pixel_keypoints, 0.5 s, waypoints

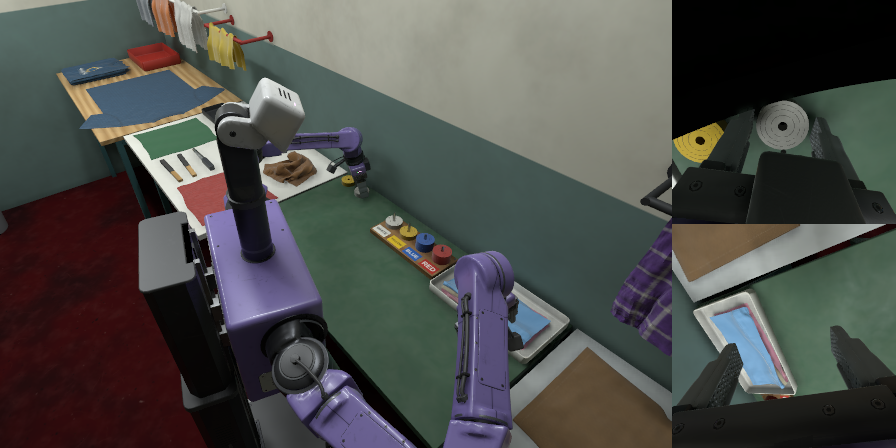R 303 210 841, 30 59 74, -84 54 -9, 93. L 93 -126 1520, 23 73 65, 19 62 -76, 62. Base. Camera 887, -3 -78 -63

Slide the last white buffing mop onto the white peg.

R647615500 L518408503526457505522440500 B500500500
